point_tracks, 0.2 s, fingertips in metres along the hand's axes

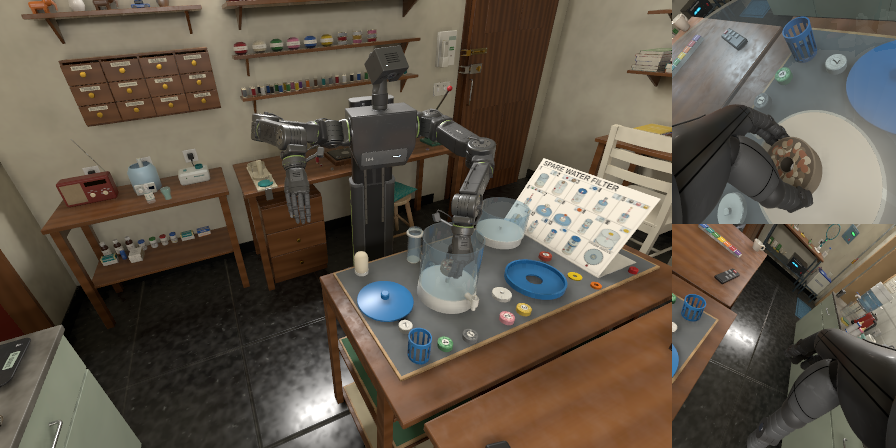R -85 -37 922, 7 86 51, 14 50 -86, 81, tips 13 -10 103, 18 89 104, 3 90 105, -11 90 102, -24 88 86. L 362 136 1057, -6 68 73, 0 -73 68, 50, tips 13 -5 105, 20 -68 106, 6 -69 105, -9 -35 47, -18 -35 43. Base. Camera 1570, -7 -85 -52
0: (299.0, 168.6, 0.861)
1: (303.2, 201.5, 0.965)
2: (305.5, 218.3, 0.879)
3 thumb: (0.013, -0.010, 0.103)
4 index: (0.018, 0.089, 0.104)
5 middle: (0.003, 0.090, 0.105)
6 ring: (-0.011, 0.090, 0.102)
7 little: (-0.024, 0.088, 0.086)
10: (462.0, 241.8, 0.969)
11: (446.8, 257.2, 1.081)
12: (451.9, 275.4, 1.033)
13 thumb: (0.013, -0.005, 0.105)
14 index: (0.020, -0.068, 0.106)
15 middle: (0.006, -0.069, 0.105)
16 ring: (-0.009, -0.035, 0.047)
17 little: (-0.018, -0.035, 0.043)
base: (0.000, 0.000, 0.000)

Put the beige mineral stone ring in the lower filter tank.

0: (299.0, 168.5, 0.861)
1: (303.3, 201.4, 0.965)
2: (305.5, 218.2, 0.879)
10: (460.8, 246.3, 0.976)
11: (446.3, 262.9, 1.082)
12: (450.3, 277.4, 1.044)
13 thumb: (0.014, -0.026, 0.103)
14 index: (0.019, -0.056, 0.104)
15 middle: (0.005, -0.057, 0.103)
